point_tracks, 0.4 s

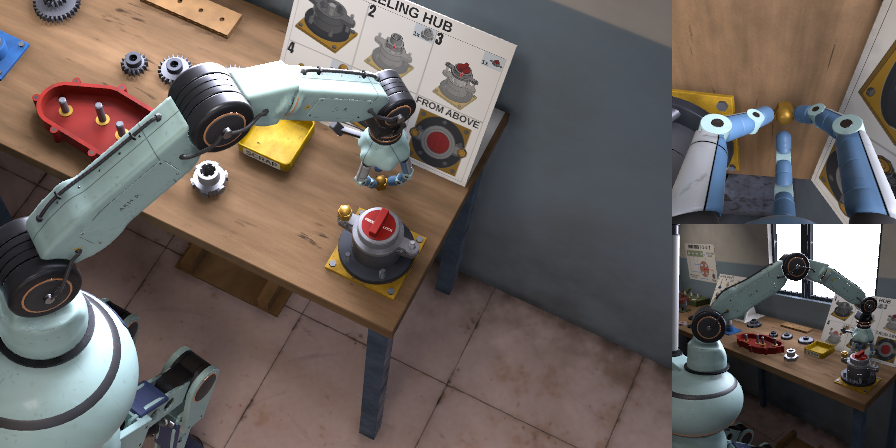R 85 -90 2087, -1 47 88, 77 -56 31, 25, tips 0 -21 146, 18 10 146, -18 10 146. Base. Camera 1834, 1 -47 -88
0: (383.4, 140.2, 1.981)
1: (371.1, 181.4, 2.080)
2: (389.5, 168.3, 2.094)
3: (0.000, -0.021, 0.146)
4: (0.018, 0.010, 0.146)
5: (-0.018, 0.010, 0.146)
base: (0.000, 0.000, 0.000)

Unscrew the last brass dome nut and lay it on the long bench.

0: (366.5, 139.3, 1.936)
1: (365.6, 169.3, 2.049)
2: (392.2, 164.3, 2.041)
3: (0.000, -0.023, 0.146)
4: (0.020, 0.011, 0.146)
5: (-0.019, 0.011, 0.146)
